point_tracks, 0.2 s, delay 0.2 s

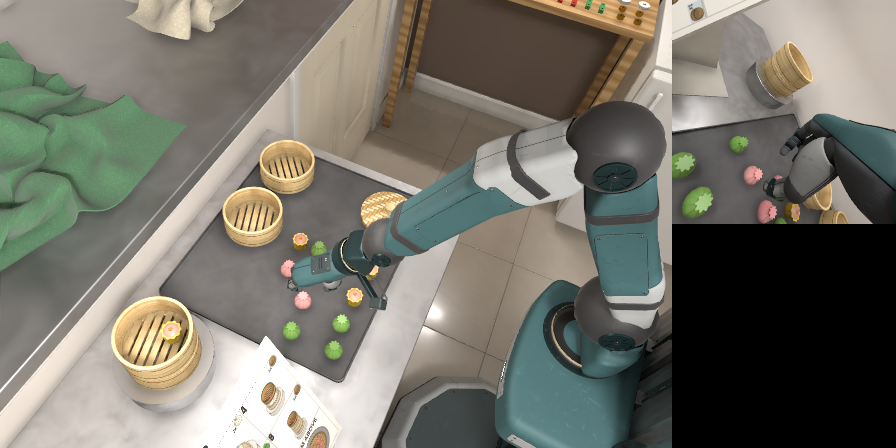R -44 122 998, -5 39 92, -100 -1 -5, 25, tips 15 19 124, 15 75 125, 6 43 74. Base. Camera 1016, 7 -58 -81
0: (312.5, 267.3, 0.888)
1: (323.6, 286.5, 0.999)
2: (300.4, 286.5, 0.997)
3: (0.015, 0.019, 0.124)
4: (0.015, 0.075, 0.125)
5: (0.006, 0.043, 0.074)
base: (0.000, 0.000, 0.000)

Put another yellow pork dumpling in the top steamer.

0: (353.5, 275.1, 0.940)
1: (359.0, 283.8, 1.057)
2: (337.1, 285.1, 1.054)
3: (0.015, 0.020, 0.124)
4: (0.015, 0.074, 0.125)
5: (0.006, 0.044, 0.073)
